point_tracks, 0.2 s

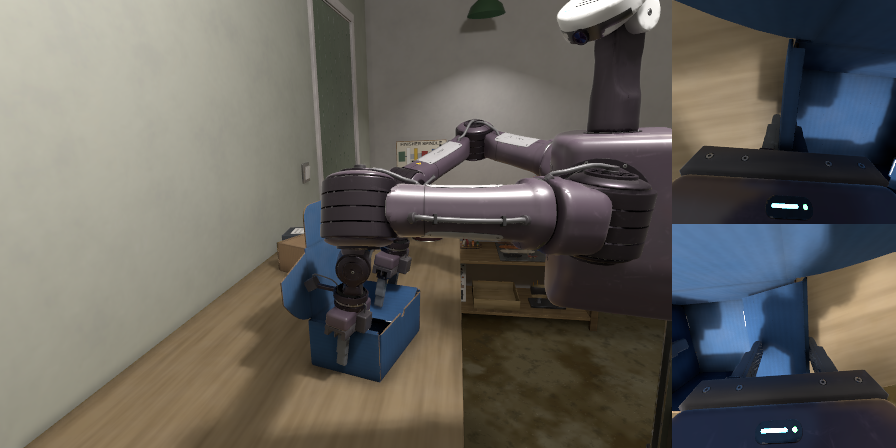R 121 179 1081, -13 95 28, 48 -19 85, 62. L 18 276 913, -8 95 31, 49 -23 84, 10. Base. Camera 519, -5 -97 -23
0: (392.1, 250.1, 1.047)
1: (377.3, 301.1, 1.046)
2: (390.2, 290.1, 1.116)
10: (348.7, 303.9, 0.876)
11: (347.0, 351.8, 0.926)
12: (340.2, 358.9, 0.900)
base: (0.000, 0.000, 0.000)

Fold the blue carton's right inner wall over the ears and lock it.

0: (390.7, 252.9, 1.046)
1: (379.4, 301.9, 1.060)
2: (388.1, 293.4, 1.108)
10: (349.2, 306.5, 0.877)
11: (347.3, 354.5, 0.926)
12: (341.1, 360.9, 0.902)
